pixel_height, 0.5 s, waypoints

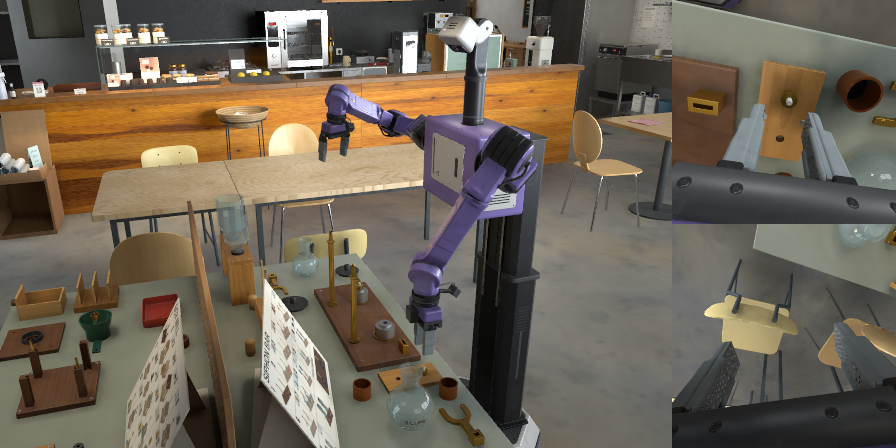R -21 527 2064, -10 99 11, -72 0 -70, 94. L 206 823 1283, 0 100 1, 28 1 -96, 38. Base. Camera 917, -1 36 93, 100 2 0

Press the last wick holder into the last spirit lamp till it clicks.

R332154390 L424346092499500500500
